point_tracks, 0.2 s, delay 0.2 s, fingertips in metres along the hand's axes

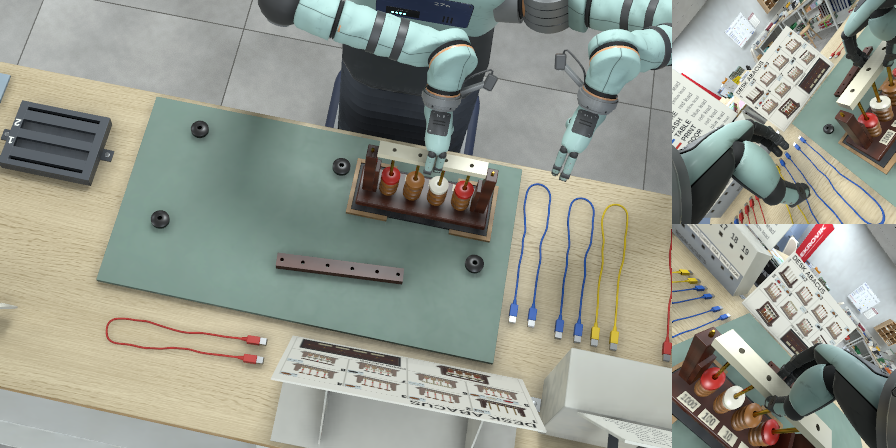R 175 -115 1740, -2 40 91, -21 89 -40, 21, tips 13 22 104, 18 56 105, 3 56 105. L 390 -115 1696, -3 40 92, 35 -85 38, 49, tips 13 -8 104, 18 -70 105, 3 -70 105. Base. Camera 2583, 3 -40 -92
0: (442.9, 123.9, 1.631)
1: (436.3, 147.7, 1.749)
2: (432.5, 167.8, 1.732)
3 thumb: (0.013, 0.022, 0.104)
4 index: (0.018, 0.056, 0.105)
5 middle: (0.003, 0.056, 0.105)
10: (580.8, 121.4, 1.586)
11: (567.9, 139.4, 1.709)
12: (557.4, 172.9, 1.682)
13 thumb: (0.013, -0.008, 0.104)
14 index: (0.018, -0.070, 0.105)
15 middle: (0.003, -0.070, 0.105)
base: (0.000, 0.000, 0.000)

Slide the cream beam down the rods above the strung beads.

0: (442.8, 125.6, 1.635)
1: (435.5, 152.8, 1.750)
2: (433.1, 165.6, 1.739)
3 thumb: (0.014, 0.039, 0.100)
4 index: (0.017, 0.044, 0.102)
5 middle: (0.003, 0.050, 0.103)
10: (580.7, 121.4, 1.586)
11: (567.9, 139.3, 1.709)
12: (557.3, 173.1, 1.682)
14 index: (0.018, -0.071, 0.105)
15 middle: (0.003, -0.071, 0.106)
